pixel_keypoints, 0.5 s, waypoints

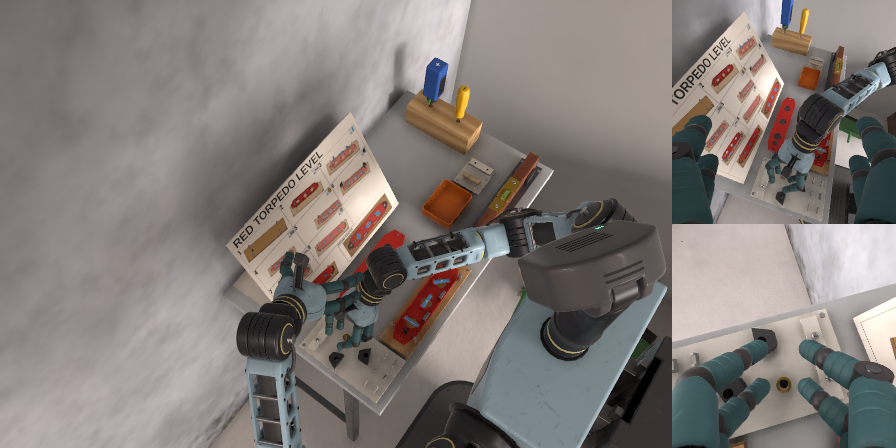R 12 243 1396, -40 70 59, -61 -68 40, 24, tips 19 -20 131, 19 20 131, -19 20 131, -19 -20 131. L -25 92 1118, 35 -32 88, 93 25 -27, 112, tips 19 66 131, 19 -66 131, -19 -66 131, -19 66 131. Base. Camera 2204, -3 -48 -88

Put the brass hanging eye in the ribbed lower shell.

R528620518511682516498657517t500500500i500501499m500500499r500500500 L457621500 B500500500
